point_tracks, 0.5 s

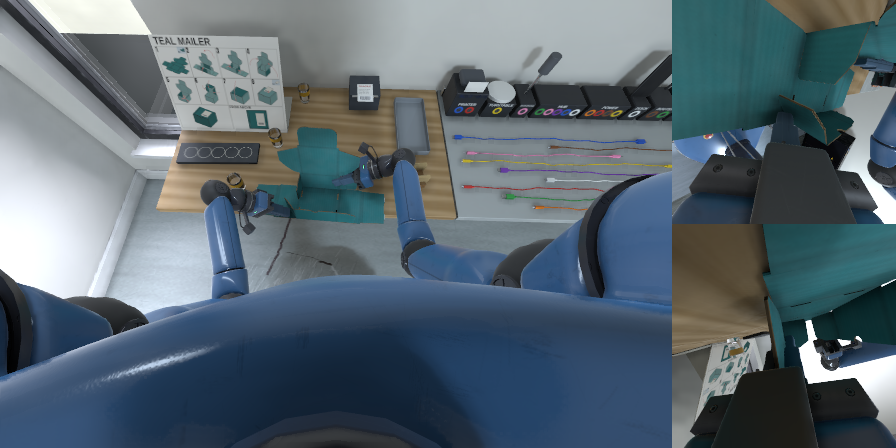R 2 -148 844, -89 19 41, -2 89 -46, 7. L -167 -39 824, 70 19 69, 71 -24 -66, 0. Base. Camera 1562, 0 -37 -93
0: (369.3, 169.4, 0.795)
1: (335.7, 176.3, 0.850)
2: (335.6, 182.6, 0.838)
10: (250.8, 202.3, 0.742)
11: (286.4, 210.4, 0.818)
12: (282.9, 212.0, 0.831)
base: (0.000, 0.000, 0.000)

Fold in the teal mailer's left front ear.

0: (369.0, 169.9, 0.797)
1: (335.6, 177.6, 0.850)
2: (335.5, 182.3, 0.841)
10: (267.1, 201.7, 0.731)
11: (301.9, 210.1, 0.806)
12: (297.8, 212.3, 0.819)
